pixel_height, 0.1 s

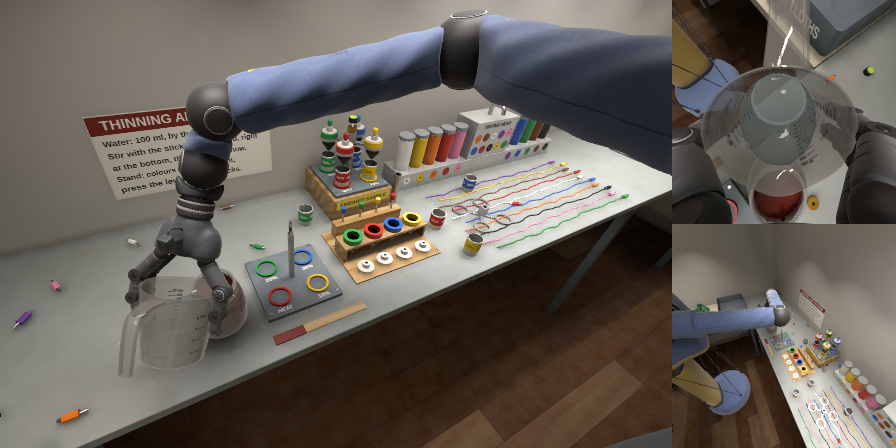R -251 518 361, -18 84 -51, -97 -6 25, 116, tips 0 -76 175, 15 61 178, -15 62 178. Base. Camera 695, 4 63 77, 100 -7 0

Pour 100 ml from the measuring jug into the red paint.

R178308176492500502485t500518504i499479500m501479501 B500500500
